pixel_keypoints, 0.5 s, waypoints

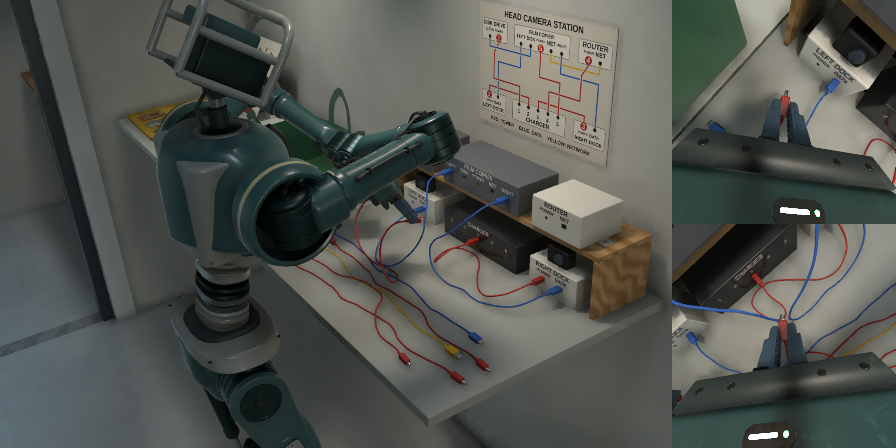R 173 -19 1694, 64 67 37, 3 46 -89, 11. L 94 -84 1921, 37 47 80, 84 19 -50, 11. Base. Camera 933, -9 -88 -46

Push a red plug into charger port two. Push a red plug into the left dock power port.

R574465544598507553603511560 L532429531557469521553465521
